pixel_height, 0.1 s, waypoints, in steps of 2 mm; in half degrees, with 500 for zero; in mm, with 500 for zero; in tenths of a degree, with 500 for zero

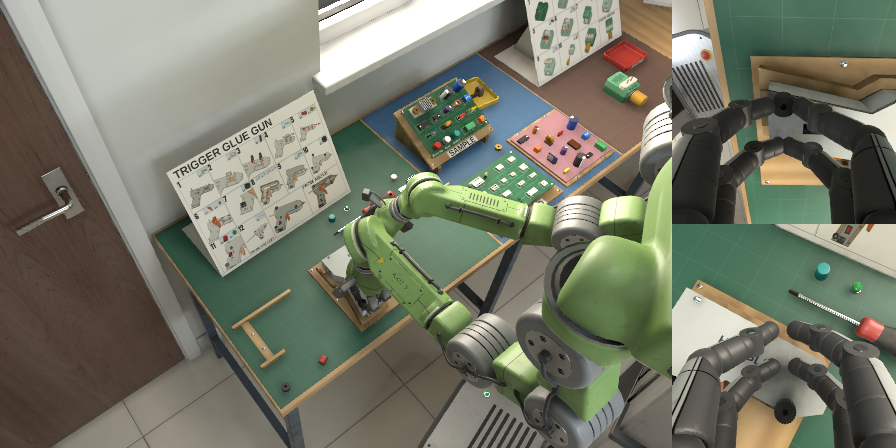R 64 1191 832, -49 85 21, 39 0 92, 6, tips 18 -11 147, 18 10 146, -18 11 147, -18 -11 147. L 68 1198 656, 5 100 4, -61 0 79, 12, tips 19 13 146, 18 -15 146, -18 -5 142, -18 5 142. Base. Camera 2009, 0 81 58, 100 0 0

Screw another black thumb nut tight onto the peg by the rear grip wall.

R364232406499500498499t500500500i500500500m500501500r500497502 L368297405500521500488t500475487i500535480m500523486r500476485 B500500500
